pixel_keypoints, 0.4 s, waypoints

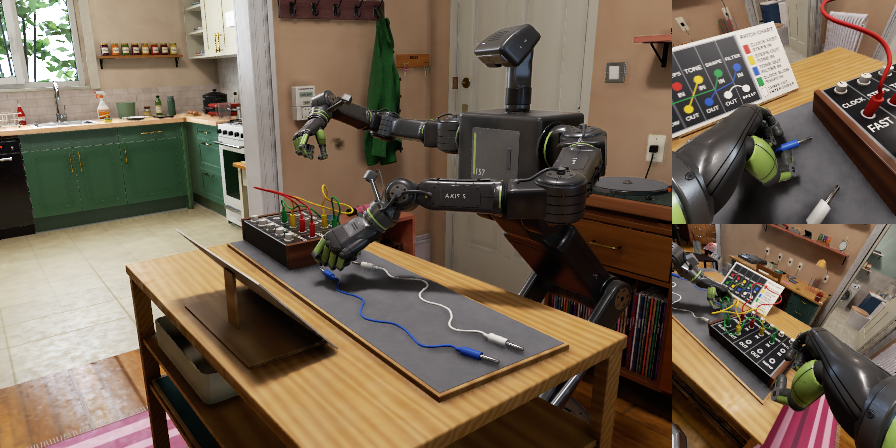R -58 -180 1571, 17 98 -11, -64 3 -77, 13, tips 17 27 106, 17 67 107, 6 44 75, -10 40 66, -21 39 60. L -4 88 1198, -21 74 63, 90 -11 43, 13, tips 17 -27 106, 17 -67 108, 6 -43 75, -10 -40 66, -22 -39 59. Base. Camera 450, -3 -96 -27

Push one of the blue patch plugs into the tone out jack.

R469348504482409504471408500t500500500i500500500m500500500r500500500l500500500 L507505502502562503488565503t500500500i500500500m500500500r500500500l500500500 B500500500
